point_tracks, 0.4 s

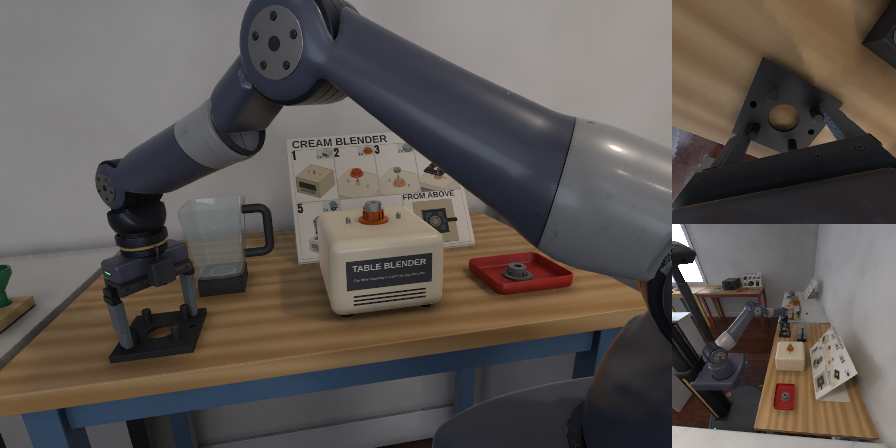R -277 155 603, 6 96 29, 59 -26 76, 98. Camera 335, -5 -95 -29
0: (144.5, 250.2, 0.569)
1: (121.7, 339.8, 0.559)
2: (192.5, 305.3, 0.648)

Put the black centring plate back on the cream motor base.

0: (143.5, 241.1, 0.566)
1: (124.0, 329.5, 0.559)
2: (189.2, 298.8, 0.641)
